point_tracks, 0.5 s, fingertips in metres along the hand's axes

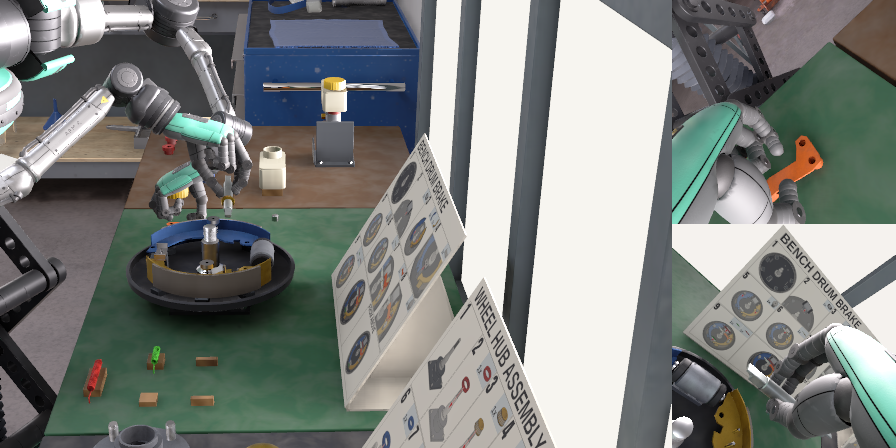R -170 -58 1626, 25 93 27, 97 -26 -2, 9, tips 15 35 124, 23 59 126, 6 60 125, -10 41 57, -22 41 51. L -296 -1 1977, -1 92 38, 100 4 -6, 14, tips 17 -26 106, 18 -67 107, 6 -44 74, -10 -40 66, -21 -39 59. Base. Camera 800, 2 -92 -39
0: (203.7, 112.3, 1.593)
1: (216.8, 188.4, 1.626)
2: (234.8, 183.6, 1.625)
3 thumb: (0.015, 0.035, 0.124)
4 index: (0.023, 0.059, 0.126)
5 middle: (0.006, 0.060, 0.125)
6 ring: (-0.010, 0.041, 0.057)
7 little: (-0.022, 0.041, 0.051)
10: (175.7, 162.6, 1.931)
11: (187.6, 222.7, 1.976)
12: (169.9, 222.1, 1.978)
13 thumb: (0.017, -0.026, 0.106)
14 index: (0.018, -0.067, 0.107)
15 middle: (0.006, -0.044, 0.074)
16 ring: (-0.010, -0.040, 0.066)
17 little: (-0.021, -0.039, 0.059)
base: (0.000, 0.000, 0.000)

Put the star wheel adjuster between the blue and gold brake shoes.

0: (213.0, 150.6, 1.692)
1: (228.0, 221.2, 1.723)
2: (239.7, 218.0, 1.723)
3 thumb: (0.017, 0.049, 0.120)
4 index: (0.022, 0.051, 0.123)
5 middle: (0.006, 0.053, 0.122)
6 ring: (-0.010, 0.042, 0.057)
7 little: (-0.022, 0.042, 0.051)
10: (175.7, 162.5, 1.930)
11: (187.7, 222.7, 1.976)
12: (170.0, 222.1, 1.978)
14 index: (0.017, -0.067, 0.107)
15 middle: (0.006, -0.043, 0.074)
17 little: (-0.022, -0.039, 0.059)
base: (0.000, 0.000, 0.001)
